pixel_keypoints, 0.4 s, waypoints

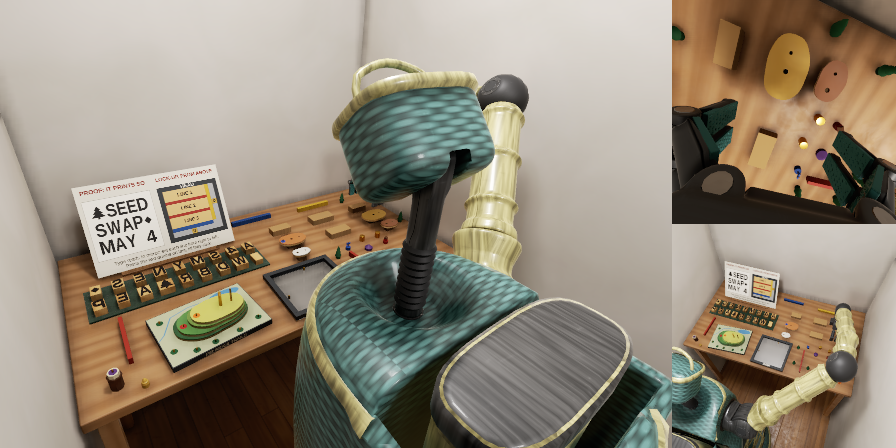R 110 -91 1437, -5 88 48, 63 40 -66, 112. Base. Camera 740, 5 -87 -49

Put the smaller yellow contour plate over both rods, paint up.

R541416545528452543551470545 B500500500
